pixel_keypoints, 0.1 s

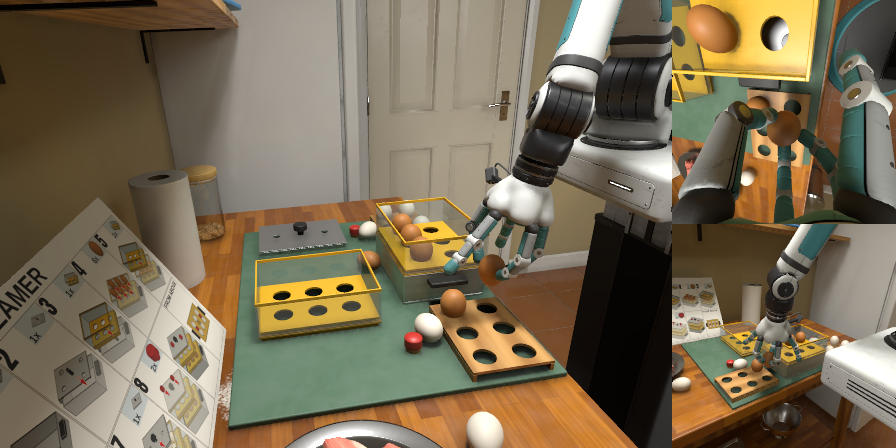R 261 64 718, -21 88 43, 70 44 -56, 35, tips 0 -25 147, 93 -30 144, 15 21 147, -15 21 147, -95 -31 143. Base. Camera 459, -4 -92 -38

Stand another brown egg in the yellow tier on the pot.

R686412475647508476668525483t500513494i498500501m494492496r506491495l495498496 B500500500
